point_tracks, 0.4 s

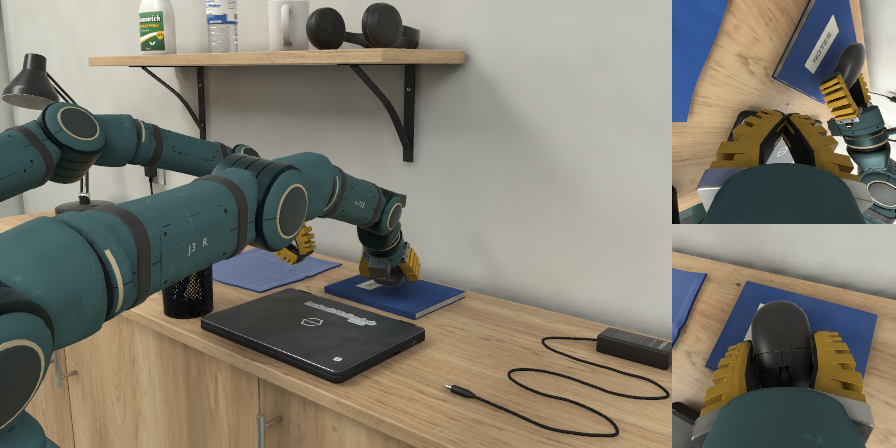R 98 84 1210, 19 55 81, 96 6 -27, 55. L -63 53 1224, 59 80 -9, 73 -58 -36, 0. Camera 410, 0 -97 -23
0: (380.1, 233.6, 1.112)
1: (369.1, 267.6, 1.220)
2: (409.9, 270.9, 1.200)
10: (262.8, 199.6, 1.235)
11: (304.6, 249.0, 1.220)
12: (296.8, 255.2, 1.227)

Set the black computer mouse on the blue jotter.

0: (380.1, 240.3, 1.115)
1: (371.0, 273.8, 1.221)
2: (407.7, 276.8, 1.203)
10: (263.0, 199.4, 1.235)
11: (304.7, 248.8, 1.220)
12: (296.9, 254.9, 1.228)
